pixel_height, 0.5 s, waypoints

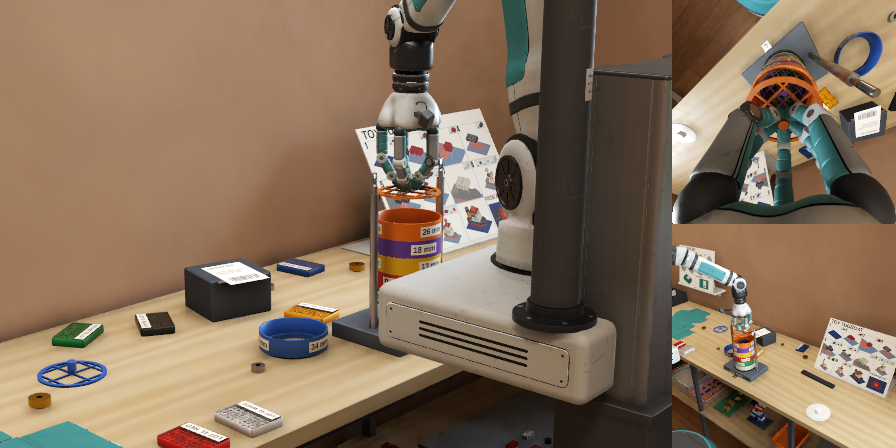R 121 385 1795, 0 100 0, -73 0 68, 9, tips 0 -12 146, 11 -4 147, 7 10 146, -7 10 146, -12 -4 146. Base. Camera 646, 0 25 97, 100 0 0

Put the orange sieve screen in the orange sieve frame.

R407194238501499500491t500509494i485506490m492489492r510488491l514505491 B500500500
